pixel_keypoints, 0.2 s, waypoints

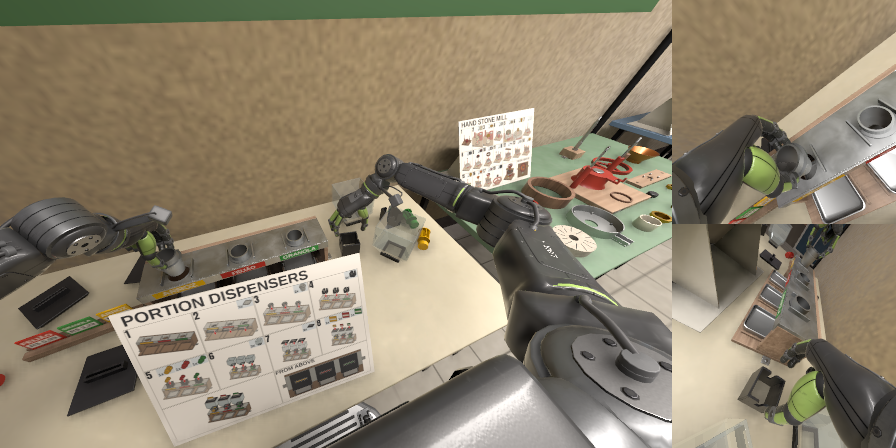R 44 17 707, 0 71 70, -98 13 -14, 70, tips 15 4 124, 24 89 126, 6 90 125, -10 40 66, -22 39 59. L -394 71 513, -1 71 70, 37 66 -66, 39, tips 15 -19 124, 24 -73 125, 6 -72 126, -10 -42 56, -22 -41 51. Base. Head -21 45. Camera 615, 0 -71 -71

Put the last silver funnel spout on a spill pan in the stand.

R515465506525506505500511507t500500500i500500500m500500500r500500499l500500499 L295488499326556508329535489t501479496i499510498m500511497r500500500l501501501 B500500500
